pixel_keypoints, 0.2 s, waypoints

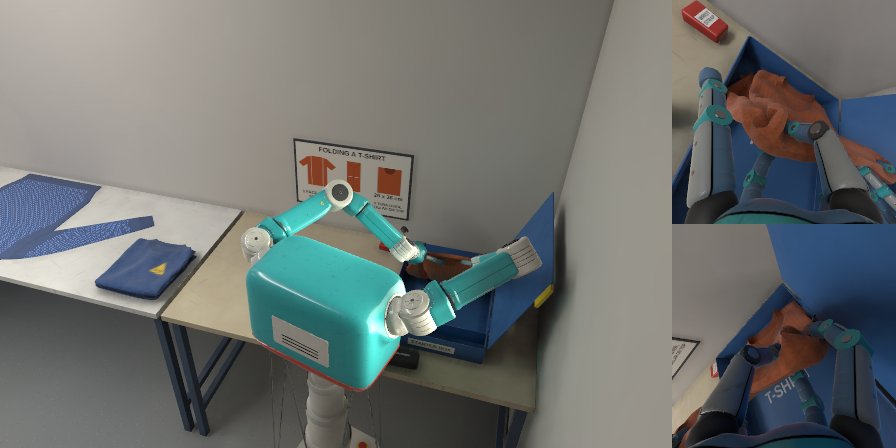R 537 154 1968, 27 9 96, -20 98 -3, 3, tips 0 -9 124, 43 0 124, 0 7 121, -76 0 121. L 323 113 2027, 45 13 88, 36 -93 -4, 4, tips 0 8 122, 83 0 119, 0 -9 122, -85 0 118. Base. Camera 1456, -1 -82 -58

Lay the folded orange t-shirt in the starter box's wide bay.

R646566499646564499645568499t500530476i500500499m500463465r500500500 L573543499585545499584550499t500473478i502500498m500536466r500500500 B500500500
